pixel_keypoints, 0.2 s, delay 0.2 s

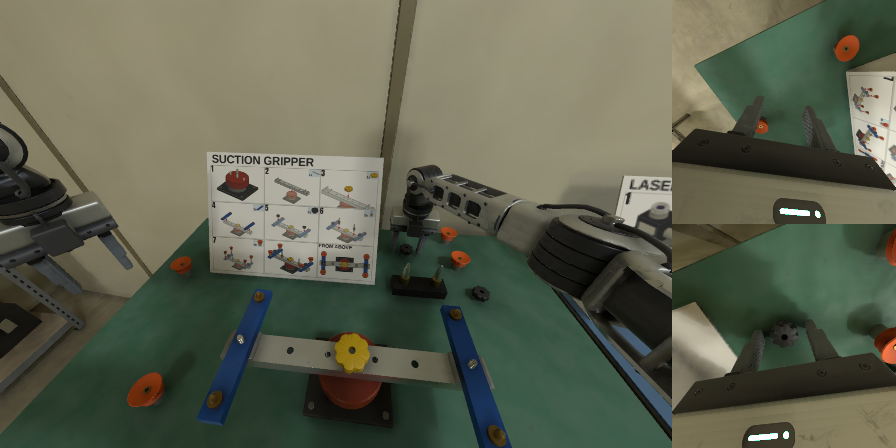R 196 67 627, 0 79 61, 98 11 -14, 57. L -382 79 363, 0 79 61, 65 -47 60, 54. Base. Head 5 38. Camera 455, 0 -79 -61

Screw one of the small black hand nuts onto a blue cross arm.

R578482500562533496576536504 L206480500 B500500500
